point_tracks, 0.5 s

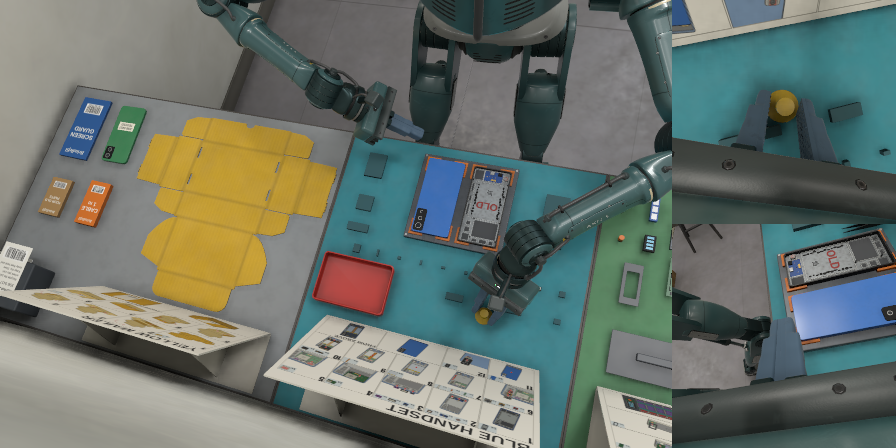R 162 -184 1198, 89 36 29, -28 92 -28, 0. L 285 168 1128, -15 66 74, -73 -58 37, 26. Base. Camera 1178, -20 -33 -92
0: (363.5, 107.3, 1.163)
1: (416.5, 127.8, 1.201)
2: (414.0, 136.4, 1.195)
10: (507.6, 273.9, 1.039)
11: (474.7, 303.8, 1.136)
12: (494.7, 319.1, 1.119)
base: (0.000, 0.000, 0.000)

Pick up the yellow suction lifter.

0: (365.4, 108.0, 1.165)
1: (418.1, 128.4, 1.203)
2: (415.7, 137.2, 1.197)
10: (507.5, 273.9, 1.035)
11: (480.1, 308.2, 1.127)
12: (488.8, 314.8, 1.120)
